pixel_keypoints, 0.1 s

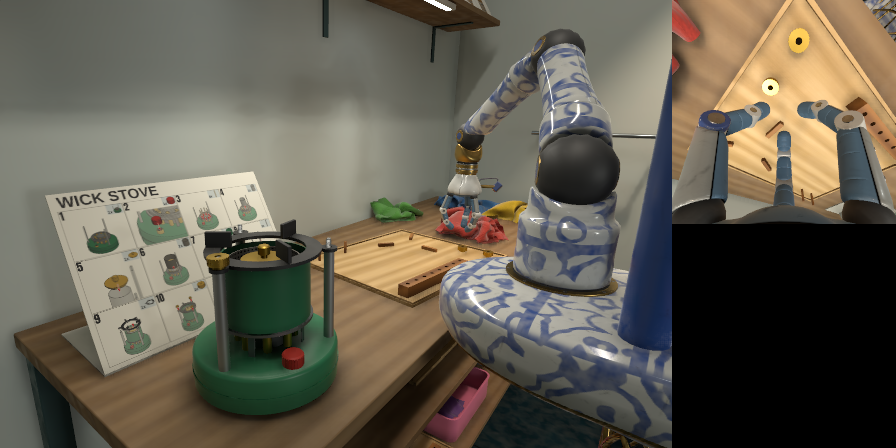R 359 3 1194, -3 97 25, -56 19 -81, 38, tips 0 -27 146, 23 13 146, -23 14 146. Base. Camera 394, 1 -97 -25

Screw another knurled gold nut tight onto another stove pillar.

R628454525626510522622516528t500500500i501499500m500500501 B500500500
